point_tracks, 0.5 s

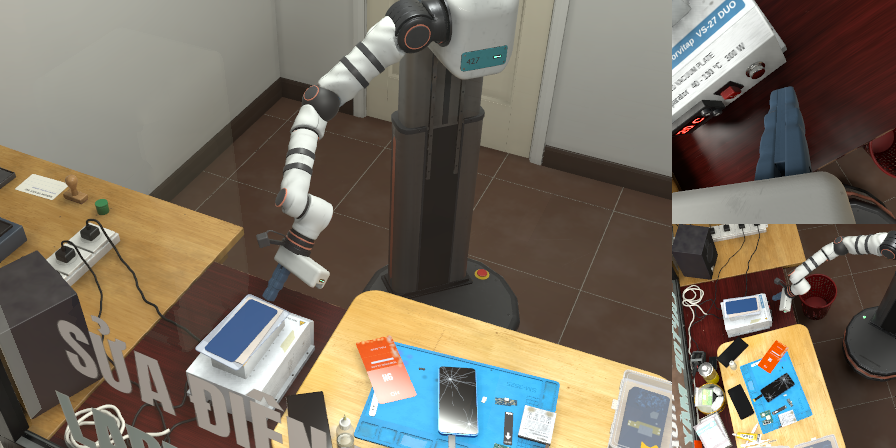R -145 157 1827, -47 87 13, -68 -46 57, 0. Camera 2098, -2 -77 -64
0: (294.9, 246.9, 1.811)
1: (272.5, 296.0, 1.821)
2: (266.7, 291.4, 1.833)

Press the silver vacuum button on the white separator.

0: (293.4, 250.2, 1.804)
1: (270.7, 299.5, 1.814)
2: (264.9, 294.8, 1.826)
